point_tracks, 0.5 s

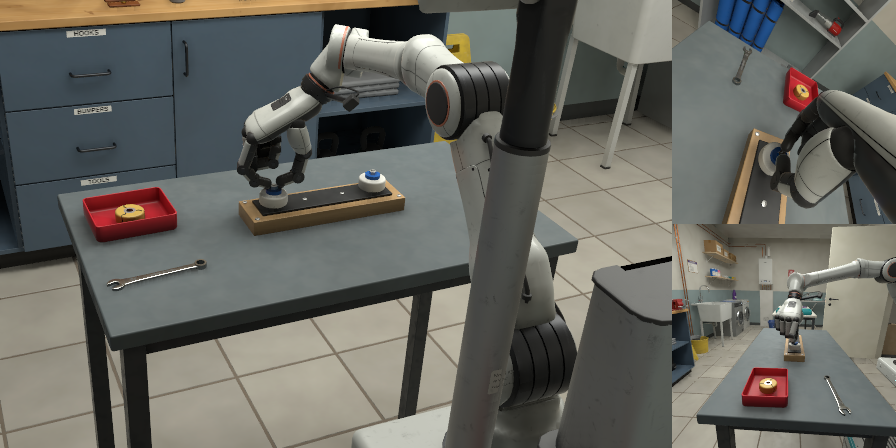R -119 -69 1595, -5 87 49, -98 5 -20, 0, tips 24 52 154, 26 80 156, 9 62 97, -14 58 86, -30 57 78. Camera 791, 6 -87 -49
0: (273.3, 127.8, 1.537)
1: (277.4, 186.4, 1.597)
2: (266.9, 186.9, 1.593)
3: (0.024, 0.052, 0.154)
4: (0.026, 0.080, 0.156)
5: (0.009, 0.062, 0.097)
6: (-0.014, 0.058, 0.086)
7: (-0.030, 0.057, 0.078)

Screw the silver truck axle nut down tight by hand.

0: (275.5, 128.5, 1.538)
1: (278.4, 188.7, 1.592)
2: (269.6, 185.8, 1.600)
3: (0.024, 0.054, 0.153)
4: (0.026, 0.078, 0.155)
5: (0.009, 0.063, 0.096)
6: (-0.014, 0.058, 0.085)
7: (-0.030, 0.057, 0.077)
